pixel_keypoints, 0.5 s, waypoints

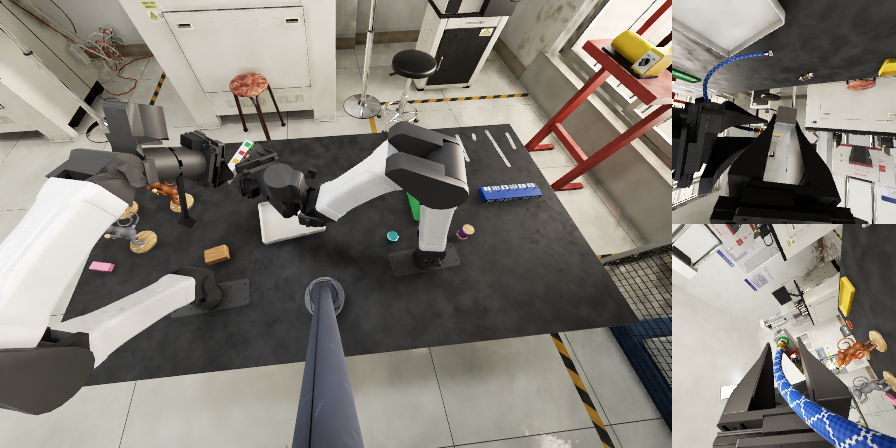R -197 -181 571, -70 -65 30, -23 59 77, 35. L -270 -121 552, 33 -33 88, -87 -46 16, 21. Camera 625, 0 -46 -89

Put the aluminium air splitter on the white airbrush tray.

R453443527419385487426402507 L344438500384421499395430501
